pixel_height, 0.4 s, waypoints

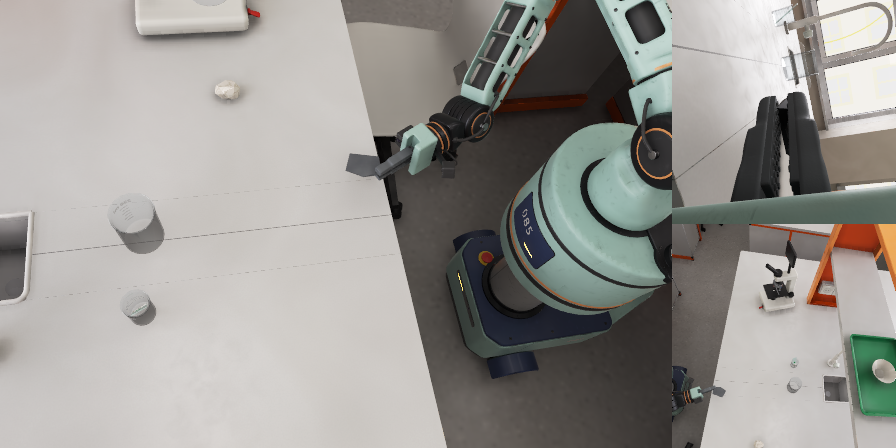R 159 821 477, -81 6 -58, -10 -99 3, 6. Camera 887, 10 90 42, 99 -11 0

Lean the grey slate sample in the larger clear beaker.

R322173107487503447494
